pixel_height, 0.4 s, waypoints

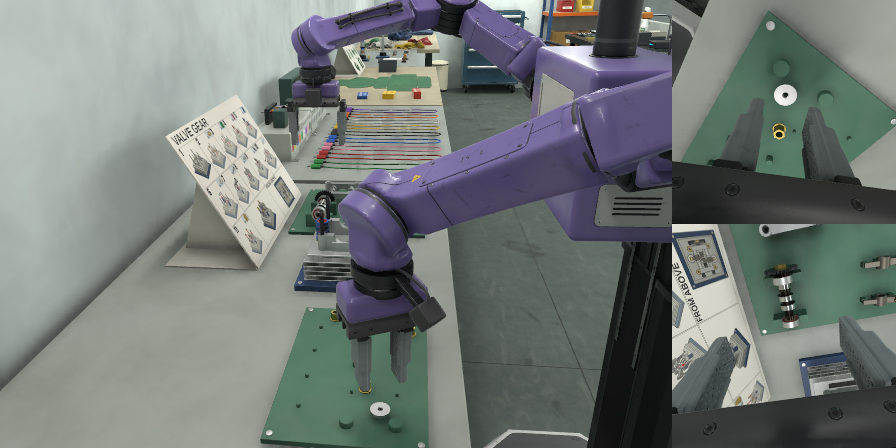R -48 307 1207, 0 100 0, 99 0 -14, 94. L 42 431 554, 0 100 1, -96 0 -29, 36. Base. Camera 496, -1 39 92, 100 3 0

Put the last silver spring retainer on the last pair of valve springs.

R317138189 L379404017498500499500 B500500500
